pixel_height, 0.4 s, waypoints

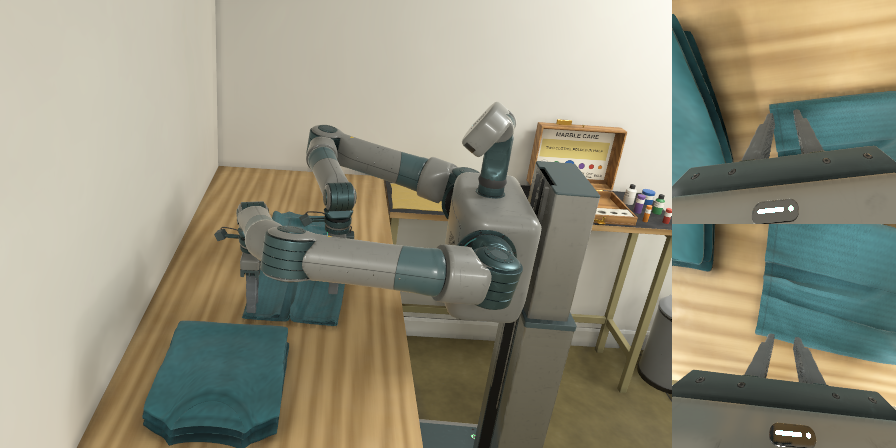R 50 889 1464, 0 100 0, 0 0 100, 36. L -163 943 1434, 0 100 0, 0 0 100, 36. Base. Camera 977, 3 44 90, 100 -6 0

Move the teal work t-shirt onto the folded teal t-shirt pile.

R329310027499500500500 L251305026 B500500500
